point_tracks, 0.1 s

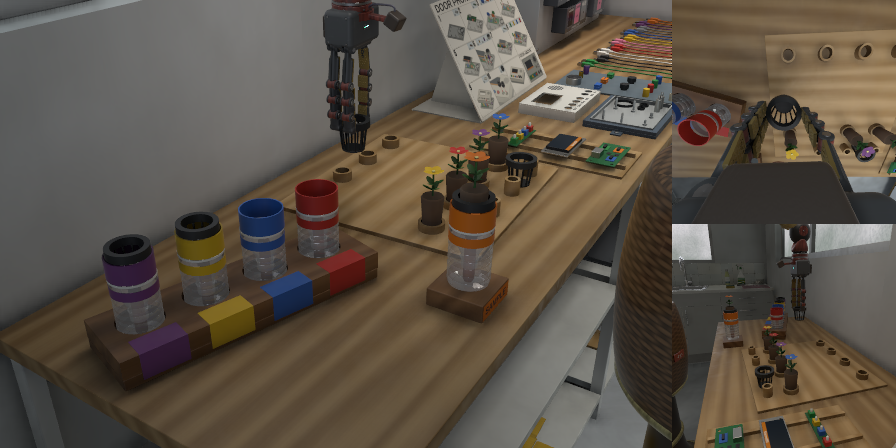R 30 -187 1235, 2 88 48, 54 -41 74, 55. Base. Camera 614, -3 -88 -47
0: (351.5, 42.3, 1.178)
1: (340.8, 119.7, 1.208)
2: (363.6, 106.3, 1.263)
base: (0.000, 0.000, 0.000)

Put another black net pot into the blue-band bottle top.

0: (334.3, 41.5, 1.129)
1: (324.4, 121.6, 1.160)
2: (347.1, 108.9, 1.211)
